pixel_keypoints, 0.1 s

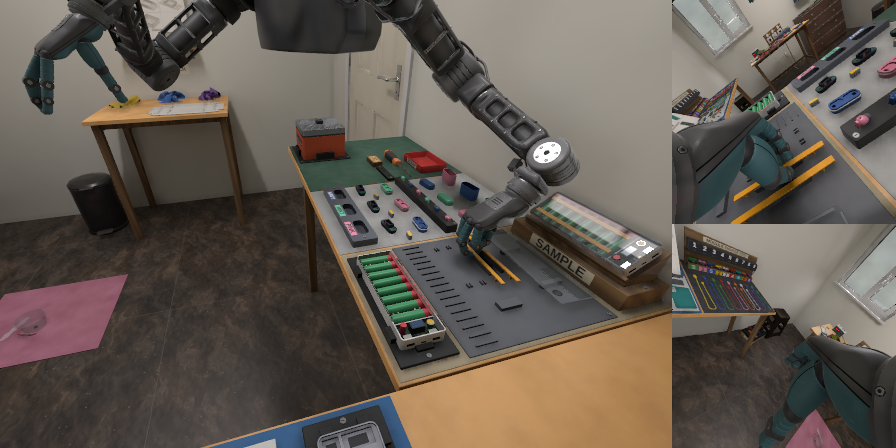R -456 -223 581, 0 85 53, -69 39 -61, 96, tips 15 -12 123, 21 106 124, 4 106 125, -13 107 122. L 293 53 687, -4 85 52, 97 -10 22, 6, tips 15 -36 124, 24 -57 125, 6 -58 125, -10 -40 65. Base. Camera 431, 0 -85 -53

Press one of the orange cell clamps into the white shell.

R220200500 L650461500639534499630536501t500496499i500502501m500502499r500500497 B500500500
